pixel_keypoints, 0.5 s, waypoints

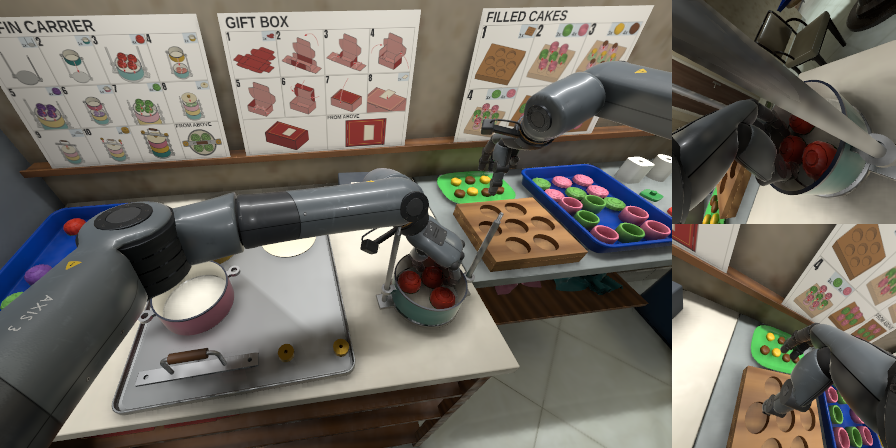R 345 -107 639, 0 73 69, 24 -67 71, 76, tips 17 0 124, 28 93 125, 6 93 124, -13 40 67. L 202 98 585, 18 57 80, -87 -29 40, 24, tips 17 -18 123, 26 -74 125, 6 -43 72, -13 -40 64. Base. Head -7 43. Camera 513, 0 -73 -69

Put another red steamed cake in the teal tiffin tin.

R675350504656445507649411500t499501500i500500500m500500500r500500501 L602531507584570507608582503t500503500i500497500m500500496r500499497 B500500500
